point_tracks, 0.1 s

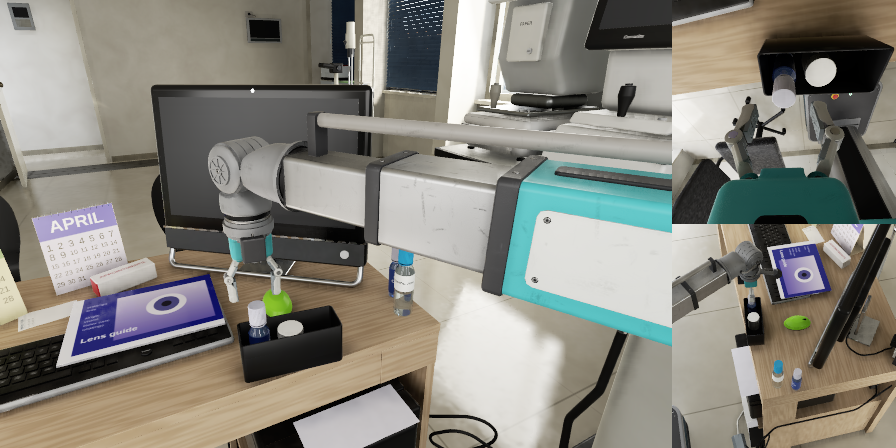R -122 103 596, 0 93 38, 94 -13 30, 50. Camera 465, -1 -93 -38
0: (247.1, 217.0, 0.551)
1: (230.2, 295.3, 0.586)
2: (277.1, 286.9, 0.607)

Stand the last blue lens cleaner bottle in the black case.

0: (251.3, 216.3, 0.555)
1: (234.3, 294.0, 0.590)
2: (280.7, 285.7, 0.611)
